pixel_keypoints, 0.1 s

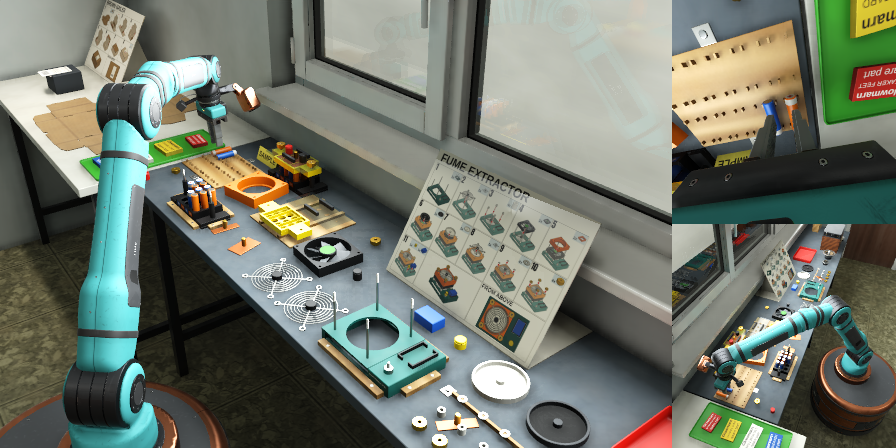R -364 -255 2146, 8 85 52, -57 -39 73, 23. Base. Camera 894, -2 -87 -49

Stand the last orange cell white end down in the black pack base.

R378318511385378509379371509 B500500500
